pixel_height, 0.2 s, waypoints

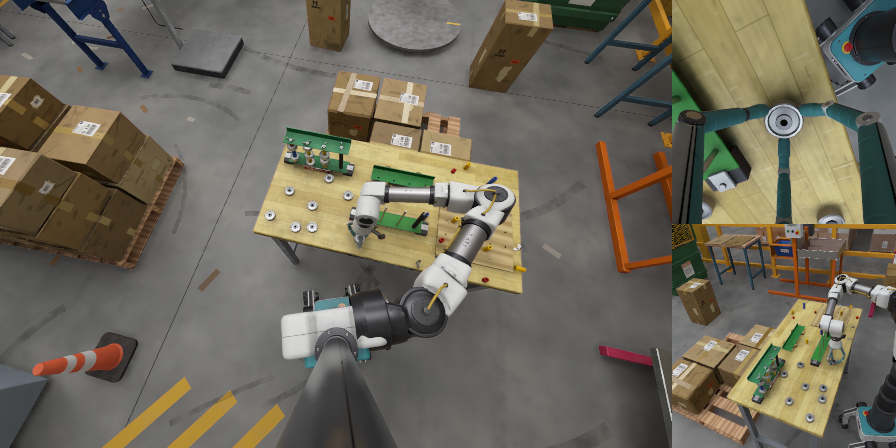R 100 1021 327, 0 100 0, -92 0 -39, 41, tips 0 -27 199, 23 13 199, -24 14 199. Base. Camera 1048, 0 93 36, 100 0 0

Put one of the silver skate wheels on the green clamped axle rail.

R361233063500500500485t500514497i482489495m517490494 B500500500
